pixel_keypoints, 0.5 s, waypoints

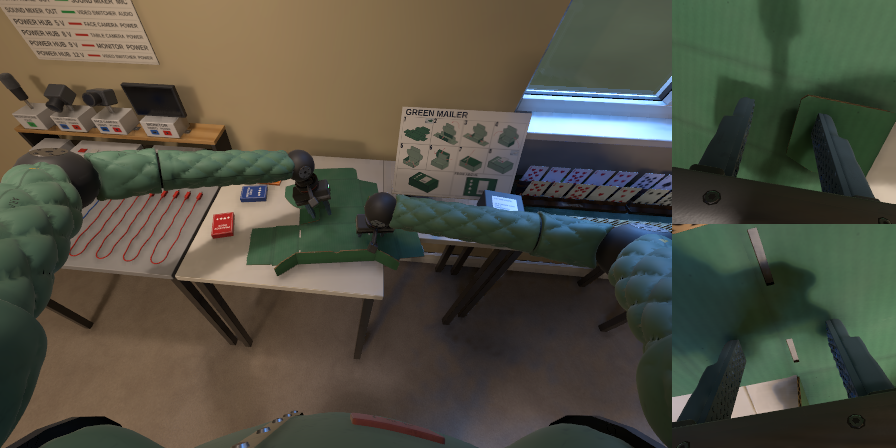R 114 30 931, -1 32 95, -100 3 -3, 62. L -51 -38 962, 26 61 75, -97 20 17, 45. Base. Head 0 50. Camera 753, 0 -64 -77

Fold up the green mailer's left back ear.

R539498512544516510522517510 L472443496476482496491478497 B500500501
